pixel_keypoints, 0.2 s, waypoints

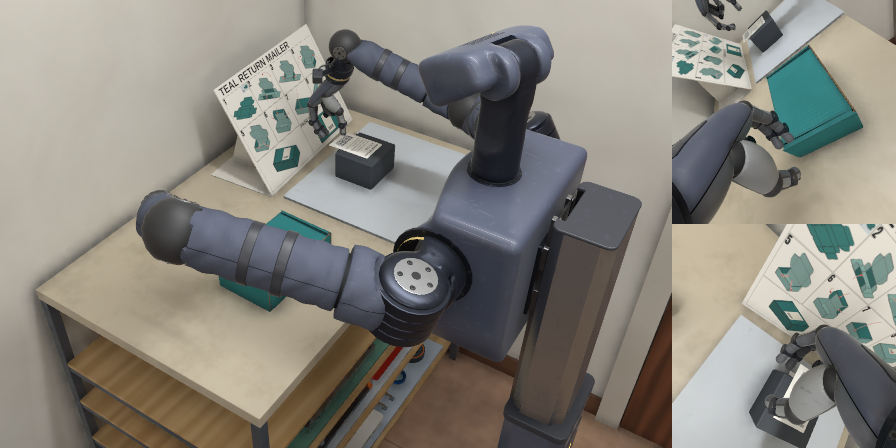R -8 -224 1816, 32 85 42, -78 -2 62, 42, tips 15 19 124, 24 75 125, 6 75 126, -10 40 66, -21 39 59. L -245 70 1534, 1 76 65, -50 56 -66, 31, tips 14 -24 125, 24 -70 125, 6 -70 125, -10 -40 66, -21 -39 60. Base. Camera 1980, 0 -77 -64

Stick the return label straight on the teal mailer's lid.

R483289523507356524490357521t500499500i500500500m500500500r500500500l500500500 L372482500373559502386540499t500500500i500500500m500500500r500500500l500500500 B500500500
